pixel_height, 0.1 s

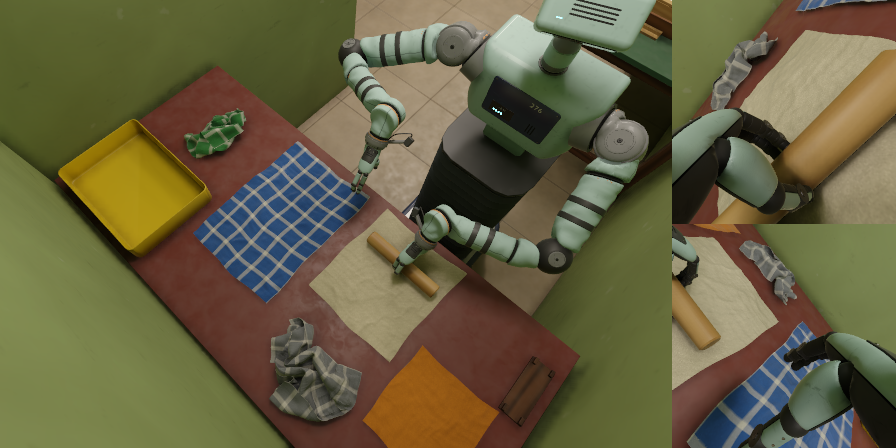R 101 1005 590, 0 100 0, -58 0 -82, 81, tips 13 -10 103, 18 89 104, 3 90 105. L 218 1143 377, 0 100 0, 71 0 71, 37, tips 13 -15 105, 17 -65 106, 3 -65 105. Base. Camera 1178, 1 91 40, 100 -1 0

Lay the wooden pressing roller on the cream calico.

R365178173500500500500t500500500i500500500m500500500 L402262031500500500485t501475493i500515497m500511497 B500500500
